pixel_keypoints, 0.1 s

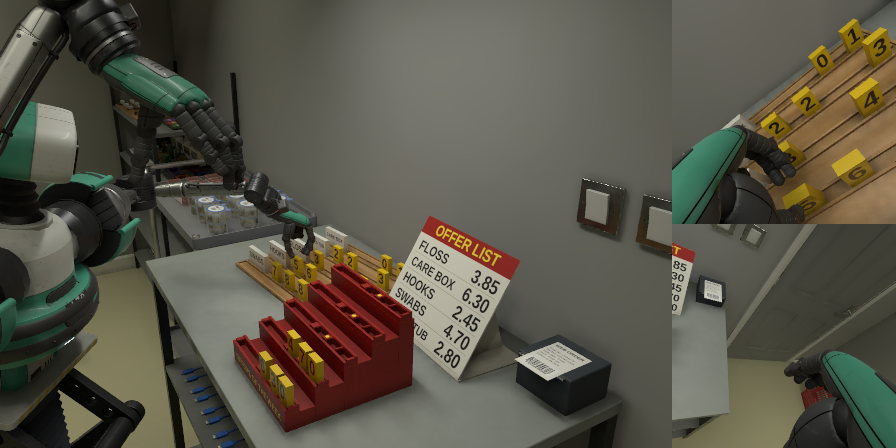R -172 -56 640, 1 94 33, 99 2 -11, 96, tips 15 -12 123, 21 106 124, 4 106 125, -13 107 122, -28 104 102. L -101 75 1518, 1 94 34, -83 20 -52, 27, tips 15 -26 125, 24 -68 125, 7 -67 125, -10 -40 66, -22 -39 60. Base. Camera 660, -1 -94 -34

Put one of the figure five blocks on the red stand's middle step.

R338262500 L460486504456551505468546502t500495500i500505500m500505500r500500500l500500500 B500500500
